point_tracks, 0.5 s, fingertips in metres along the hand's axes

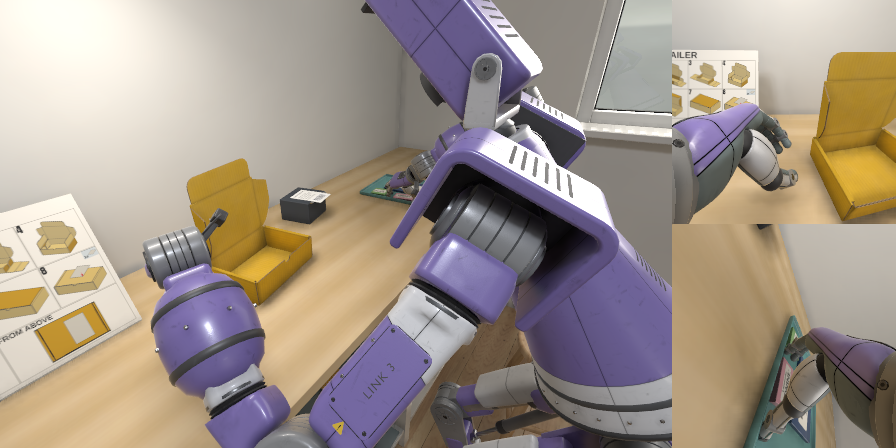R 246 -96 1262, 35 50 79, -80 -29 53, 96, tips 16 -12 123, 24 108 123, 7 106 125, -10 40 66. L -266 93 669, 16 46 87, 92 25 -31, 32, tips 15 -23 124, 24 -70 125, 6 -70 125, -10 -40 66. Base. Camera 516, -4 -89 -45
0: (396.5, 176.0, 1.167)
1: (418.4, 200.4, 1.231)
2: (389.3, 192.5, 1.293)
3 thumb: (0.016, -0.012, 0.123)
4 index: (0.024, 0.108, 0.123)
5 middle: (0.007, 0.106, 0.125)
6 ring: (-0.010, 0.040, 0.066)
10: (157.3, 246.5, 0.564)
11: (206.5, 275.8, 0.661)
12: (184.8, 267.7, 0.677)
13 thumb: (0.015, -0.023, 0.124)
14 index: (0.024, -0.070, 0.125)
15 middle: (0.006, -0.070, 0.125)
16 ring: (-0.010, -0.040, 0.066)
base: (0.000, 0.000, 0.000)

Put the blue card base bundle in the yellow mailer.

0: (398.1, 161.9, 1.152)
1: (420.2, 187.3, 1.216)
2: (390.7, 180.0, 1.278)
4 index: (0.023, 0.106, 0.124)
10: (157.3, 246.6, 0.564)
11: (206.6, 275.9, 0.661)
12: (184.8, 267.7, 0.677)
15 middle: (0.006, -0.071, 0.125)
